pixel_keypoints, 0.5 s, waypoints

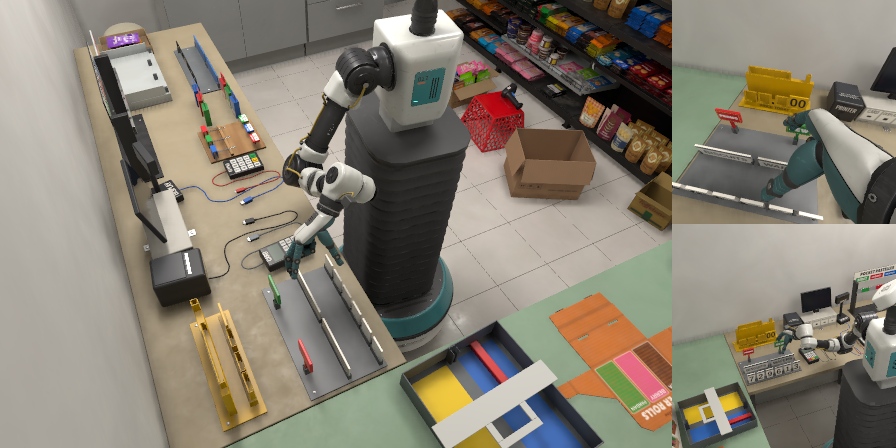R -48 106 1209, 16 93 33, -95 24 -20, 96, tips 15 -12 123, 24 105 124, 6 106 125, -10 40 66, -21 39 59. Base. Camera 1139, 0 -66 -75

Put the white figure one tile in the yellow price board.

R471484512502543511458561510t500500500i500500500m499500500r500500500l500500500
